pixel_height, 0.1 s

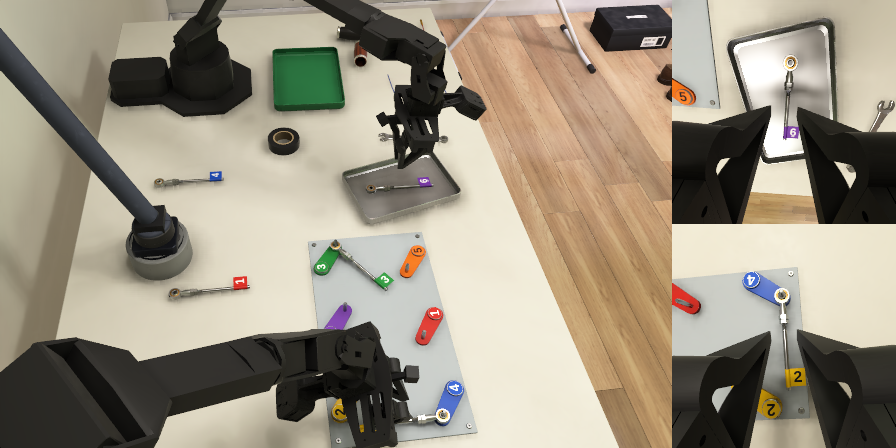R 95 743 334, 49 87 7, 10 2 -99, 24. L 125 717 779, -11 99 -4, -13 3 99, 24. Camera 801, 1 75 66, 100 -1 0

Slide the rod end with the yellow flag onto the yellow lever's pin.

R400408052500499500499 L401158084500500500499
